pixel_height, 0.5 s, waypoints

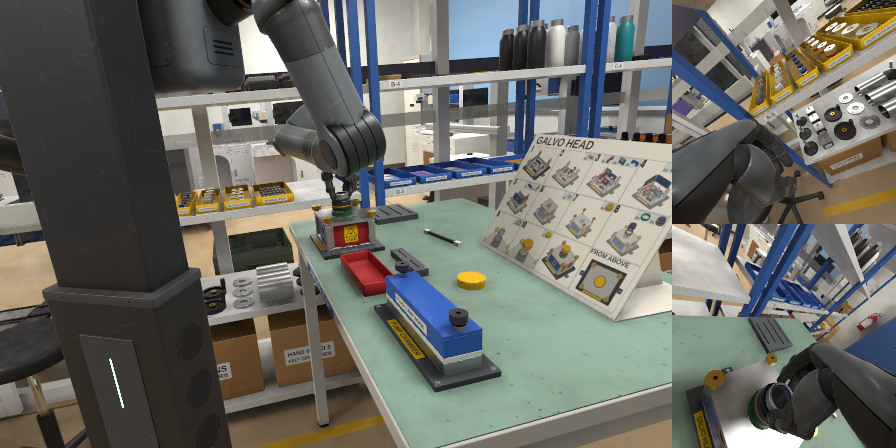R -7 228 1107, 0 100 0, 72 -1 69, 34, tips 17 20 123, 26 71 125, 6 70 124, -14 42 56. L -592 289 1116, 1 100 0, 46 -1 -89, 12, tips 16 -32 123, 25 -61 124, 6 -61 125, -13 -40 67. Base. Camera 377, -2 28 96, 100 8 0

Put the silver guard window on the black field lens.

R339192146500500501503t500498500i500502500m500502500r500499501 L133229088500501500500t500500500i500500500m500500500r500500500 B500500500
